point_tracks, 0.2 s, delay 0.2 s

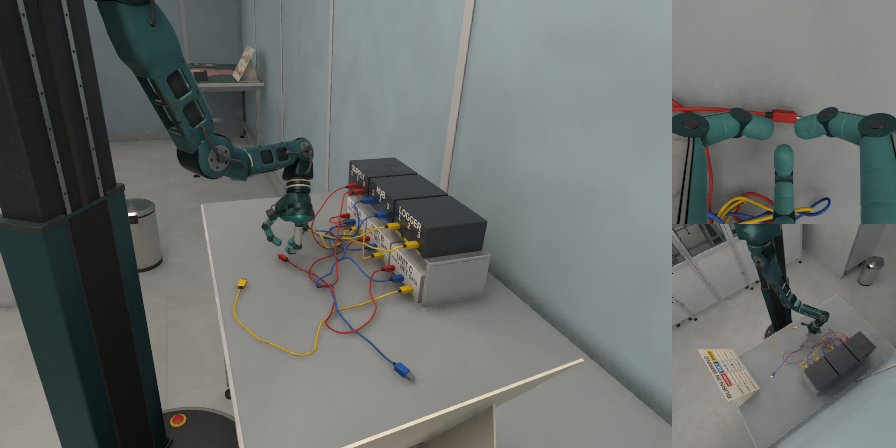R -130 60 1174, -27 86 44, -40 -51 76, 22, tips 0 -19 136, 17 10 137, -16 9 136. Base. Camera 596, 3 -90 -42
0: (295.1, 205.6, 1.121)
1: (286.9, 251.1, 1.158)
2: (281.8, 242.0, 1.190)
3: (0.000, -0.019, 0.136)
4: (0.017, 0.010, 0.137)
5: (-0.016, 0.009, 0.136)
base: (0.000, 0.000, 0.000)

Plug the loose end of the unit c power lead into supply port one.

0: (302.1, 215.5, 1.100)
1: (284.4, 254.4, 1.155)
2: (286.1, 243.3, 1.187)
3: (0.000, -0.019, 0.137)
5: (-0.017, 0.009, 0.136)
